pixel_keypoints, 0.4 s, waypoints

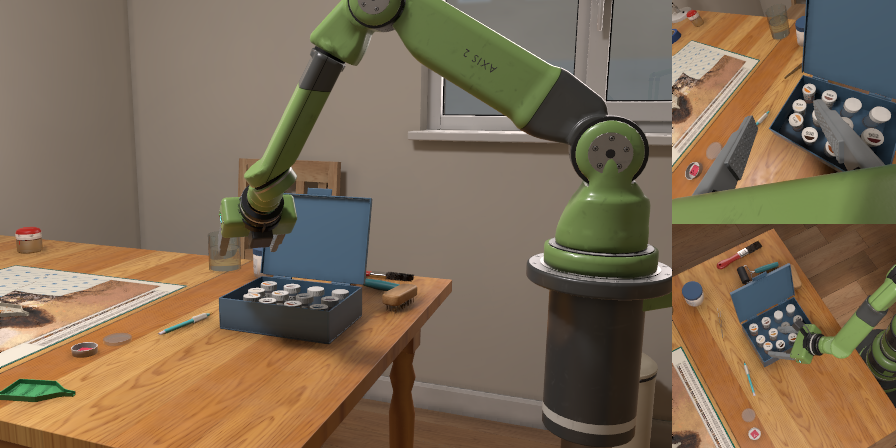R -148 38 1130, -25 44 86, 95 -6 30, 75. Camera 1142, 0 -98 -18

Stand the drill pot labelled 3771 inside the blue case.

R422480495383532496439526496
